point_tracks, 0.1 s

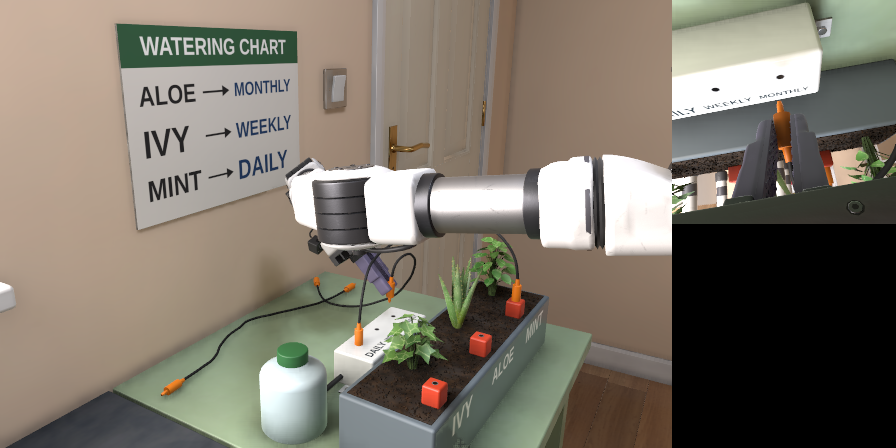R 85 103 984, 60 80 -11, 49 -25 83, 12. Base. Camera 492, 0 -96 -29
0: (342.9, 227.4, 0.998)
1: (381.1, 286.9, 0.971)
2: (389.0, 280.6, 0.997)
base: (0.000, 0.000, 0.000)

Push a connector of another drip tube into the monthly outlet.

0: (344.8, 230.0, 1.007)
1: (384.8, 287.1, 0.978)
2: (390.3, 283.2, 0.995)
